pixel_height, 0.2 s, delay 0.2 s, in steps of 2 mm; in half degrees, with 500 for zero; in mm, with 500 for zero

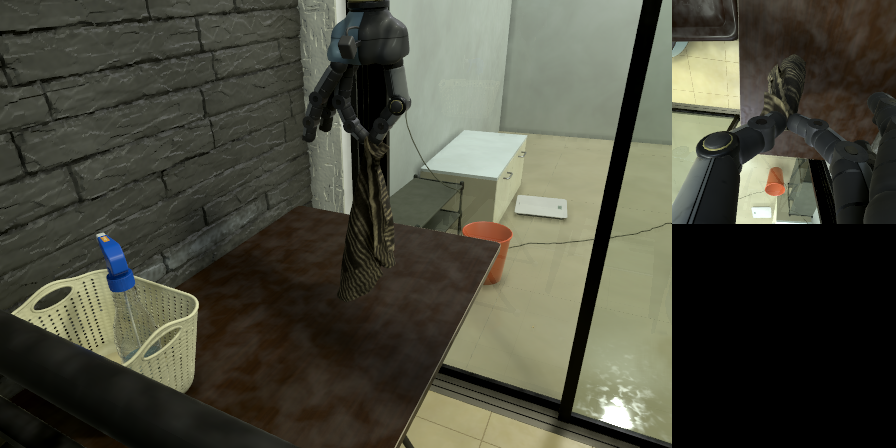R 46 199 756, 0 100 3, -91 -1 42, 0, tips 0 -10 176, 30 95 176, 0 13 178, -30 95 176. Camera 1299, -2 43 90, 100 5 0

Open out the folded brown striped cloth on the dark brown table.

R361130550497534503500t500512494i500500500m500480492r500500500
